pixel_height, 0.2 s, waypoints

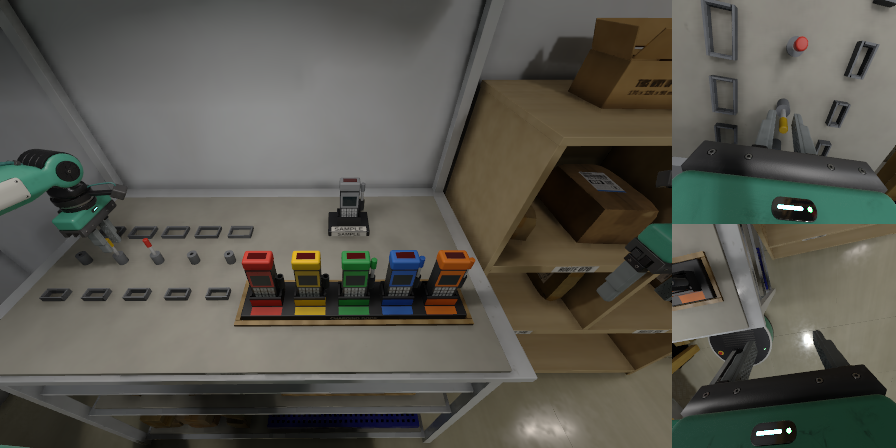R 457 352 234, 1 100 0, 100 -1 1, 80. L -557 487 463, 0 100 -1, 0 -1 -100, 23. Base. Camera 571, 0 67 74, 100 0 0

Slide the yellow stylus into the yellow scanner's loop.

R637290219500500500500 L109242084501500500477 B500500500
